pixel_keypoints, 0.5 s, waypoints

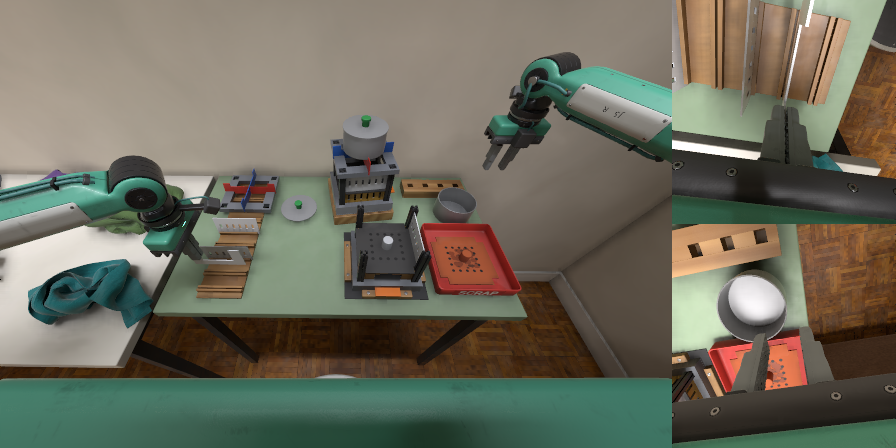R 413 -155 636, 0 63 77, 100 1 -1, 30. L -320 67 558, 0 64 77, -2 77 -64, 1. Base. Head 0 50. Camera 575, 0 -64 -77

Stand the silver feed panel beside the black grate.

R684345501647410501667410501 L365456370389523395391516389 B500500500 E502498
